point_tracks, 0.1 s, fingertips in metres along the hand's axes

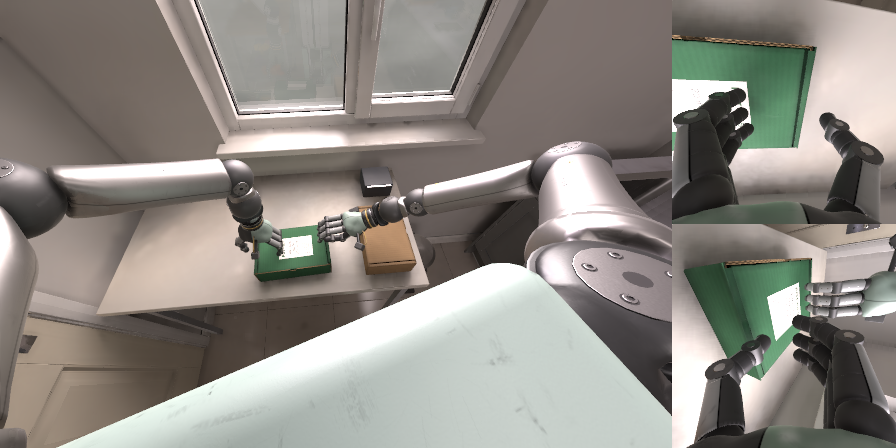R -37 39 737, -87 35 36, -49 -44 -75, 25, tips 0 -25 146, 23 18 146, 0 18 146, -23 18 146. L -238 76 726, -9 55 83, -99 6 -14, 84, tips 0 52 145, 23 -51 147, 0 -50 147, -23 -45 147. Base. Head -21 56. Camera 760, 0 -55 -84
0: (356.6, 222.2, 0.694)
1: (327.3, 237.6, 0.754)
2: (320.0, 232.1, 0.720)
3 thumb: (0.000, -0.025, 0.146)
4 index: (0.023, 0.018, 0.146)
5 middle: (0.000, 0.018, 0.146)
6 ring: (-0.023, 0.018, 0.146)
10: (253.7, 226.8, 0.626)
11: (244.7, 247.7, 0.718)
12: (278.0, 245.4, 0.733)
13 thumb: (0.000, 0.052, 0.145)
14 index: (0.023, -0.051, 0.147)
15 middle: (0.000, -0.050, 0.147)
16 ring: (-0.023, -0.045, 0.147)
base: (0.000, 0.000, 0.000)
head: (-0.371, 0.985)

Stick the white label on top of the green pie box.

0: (365.8, 213.2, 0.659)
1: (334.1, 230.0, 0.718)
2: (327.2, 224.1, 0.686)
3 thumb: (0.000, -0.021, 0.145)
4 index: (0.023, 0.019, 0.146)
10: (241.0, 219.2, 0.591)
11: (231.5, 242.3, 0.680)
12: (267.3, 240.5, 0.699)
14 index: (0.023, -0.050, 0.147)
16 ring: (-0.023, -0.049, 0.146)
